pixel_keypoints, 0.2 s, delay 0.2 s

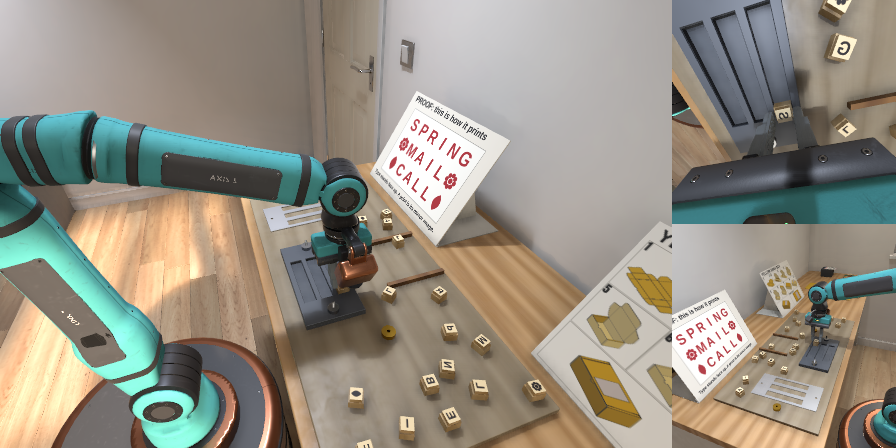R 13 117 769, 3 81 58, 95 -21 25, 26. Camera 1419, -2 -81 -58

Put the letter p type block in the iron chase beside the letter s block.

R541514430526589438551582436
